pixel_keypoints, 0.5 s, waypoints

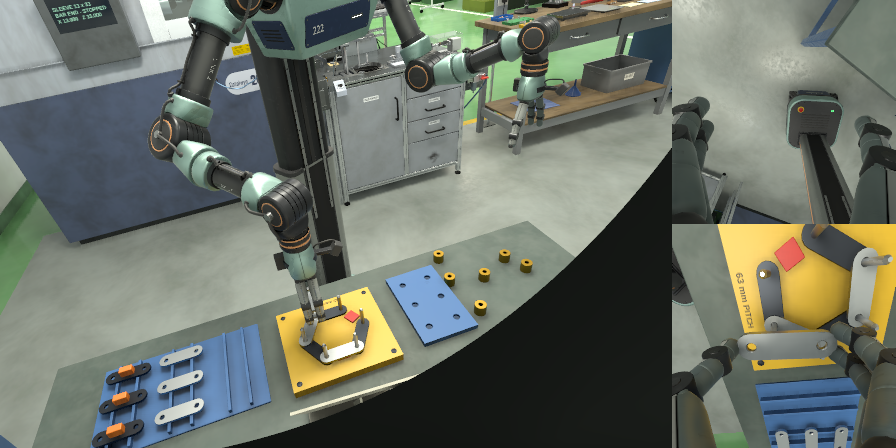R -53 154 810, 14 80 58, 24 54 -81, 81, tips 0 -49 146, 12 49 147, -12 49 147. L 497 -245 1038, 13 80 58, -67 51 -54, 126, tips 0 75 145, 12 -74 147, -12 -74 147. Base. Camera 680, -14 -80 -58

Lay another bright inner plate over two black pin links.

R499535502493588485523615520t500510500i500492500m500491500 L693291500674376501697345500 B500500500
